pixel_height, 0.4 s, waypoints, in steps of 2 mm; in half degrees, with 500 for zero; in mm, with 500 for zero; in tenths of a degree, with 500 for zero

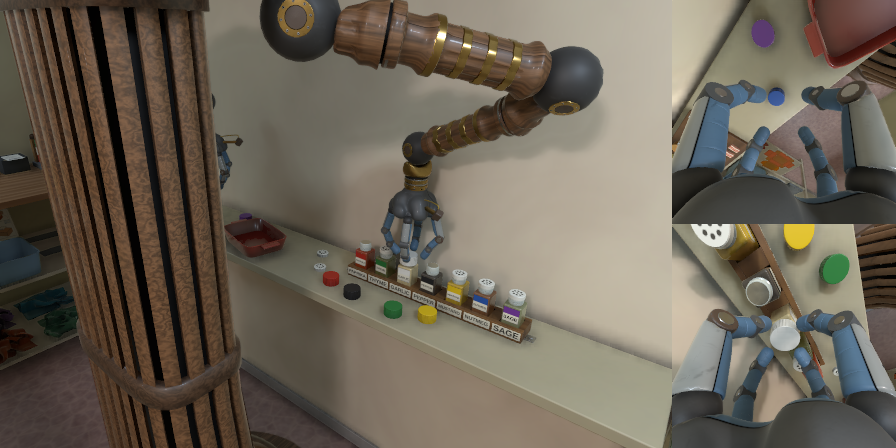R 206 545 1119, -1 100 0, -92 -1 39, 55, tips 0 -37 179, 37 0 179, 0 37 178, -37 0 179. L -443 496 1570, 0 100 0, 77 0 -64, 75, tips 0 47 179, 47 0 179, 0 -47 179, -47 0 179. Base. Camera 1531, 0 39 92, 100 -1 0

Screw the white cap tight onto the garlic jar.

R409250493500488500499t500500500i500500500m500500501r500500500 L211181518t500500500i500500500m500500500r500500500 B500500500
